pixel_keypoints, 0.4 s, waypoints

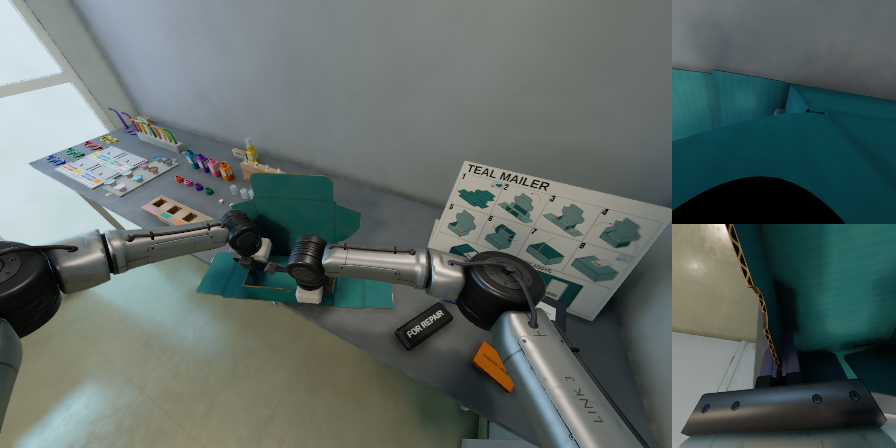R -54 187 575, 0 69 73, 9 -73 68, 2. L -224 114 670, 2 58 81, 100 7 -7, 3. Head 0 47. Camera 1352, 0 -68 -73

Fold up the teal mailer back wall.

R474571500476619489480596513 L410526507429559502418557502 E501500
